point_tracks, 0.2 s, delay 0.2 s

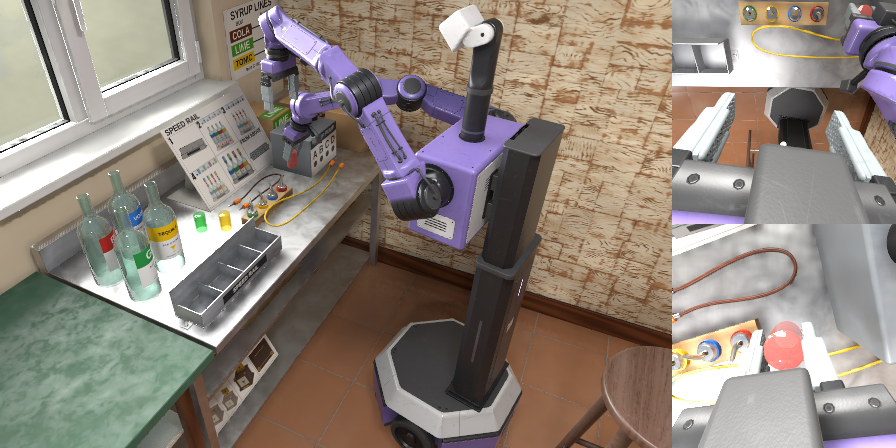R -155 -240 1753, -27 66 70, 56 -48 67, 35. L -156 -353 1453, 1 81 59, 61 -47 64, 94. Base. Camera 1737, -1 -81 -59
0: (297.9, 126.1, 1.669)
1: (285.2, 156.7, 1.735)
2: (295.1, 150.5, 1.772)
10: (277.6, 57.6, 1.383)
11: (293.8, 93.6, 1.489)
12: (266.7, 106.0, 1.417)
base: (0.000, 0.000, 0.000)

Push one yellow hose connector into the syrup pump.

0: (299.1, 145.2, 1.708)
1: (287.0, 173.9, 1.776)
2: (295.5, 168.0, 1.810)
10: (277.8, 57.5, 1.382)
11: (293.9, 93.5, 1.489)
12: (266.9, 105.9, 1.416)
